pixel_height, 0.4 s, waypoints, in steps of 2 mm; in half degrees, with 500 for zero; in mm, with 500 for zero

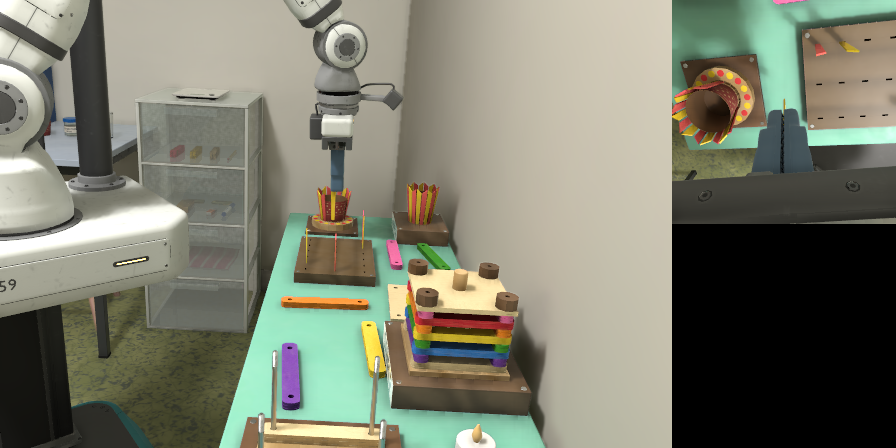R 15 248 971, 3 100 9, -3 9 -100, 0. Camera 1040, 2 31 95, 100 -5 0

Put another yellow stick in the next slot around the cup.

R329183389504537503500
